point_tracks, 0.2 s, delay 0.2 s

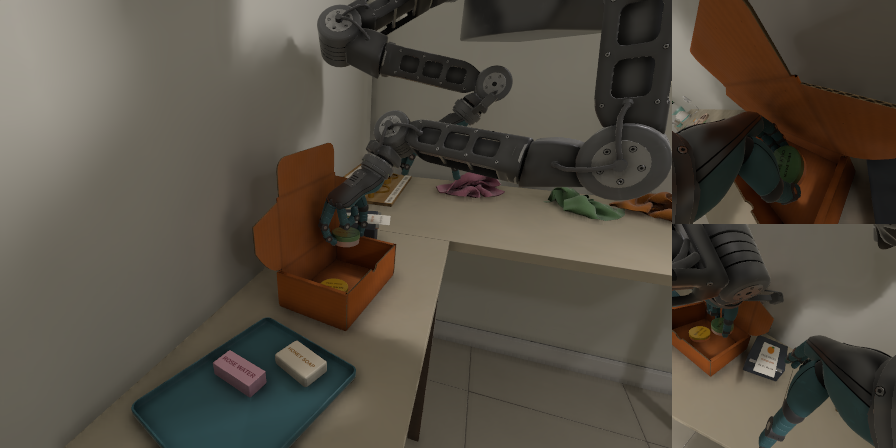R 219 -120 843, -4 96 28, -94 -13 32, 96, tips 15 -12 123, 21 106 124, 4 106 125, -13 107 122. L 19 21 747, 0 92 40, 89 -19 42, 51, tips 15 -13 124, 23 -78 125, 6 -79 125, -10 -42 56. Base. Camera 419, 0 -92 -40
0: (435.5, 117.8, 0.810)
1: (455.4, 173.8, 0.824)
2: (404.4, 169.3, 0.861)
3: (0.015, -0.012, 0.123)
4: (0.021, 0.106, 0.124)
5: (0.004, 0.106, 0.125)
6: (-0.013, 0.107, 0.122)
10: (344.8, 176.7, 0.700)
11: (359.1, 229.7, 0.762)
12: (329.0, 236.5, 0.732)
13: (0.015, -0.013, 0.124)
14: (0.023, -0.078, 0.125)
15: (0.006, -0.079, 0.125)
16: (-0.010, -0.042, 0.056)
base: (0.000, 0.000, 0.000)

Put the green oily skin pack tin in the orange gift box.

0: (435.6, 117.8, 0.810)
1: (455.4, 173.8, 0.824)
2: (404.4, 169.3, 0.861)
10: (344.5, 206.8, 0.721)
11: (355.6, 256.8, 0.781)
12: (332.5, 262.9, 0.757)
13: (0.016, -0.032, 0.121)
14: (0.023, -0.068, 0.124)
15: (0.007, -0.069, 0.122)
16: (-0.010, -0.041, 0.057)
